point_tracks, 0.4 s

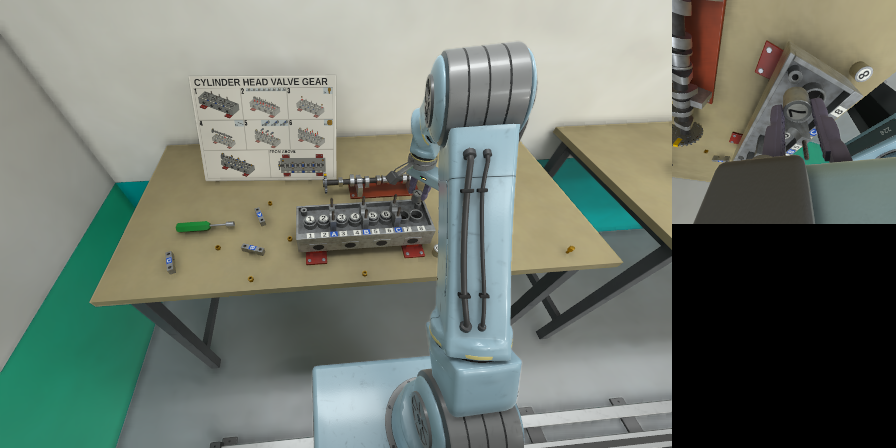R 211 -93 784, 0 64 77, 71 53 -45, 27. Base. Camera 672, 0 -64 -76
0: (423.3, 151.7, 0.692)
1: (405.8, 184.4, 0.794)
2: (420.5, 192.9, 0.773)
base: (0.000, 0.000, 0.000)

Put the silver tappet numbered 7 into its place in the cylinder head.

0: (419.9, 153.9, 0.680)
1: (405.6, 186.9, 0.782)
2: (414.4, 195.5, 0.761)
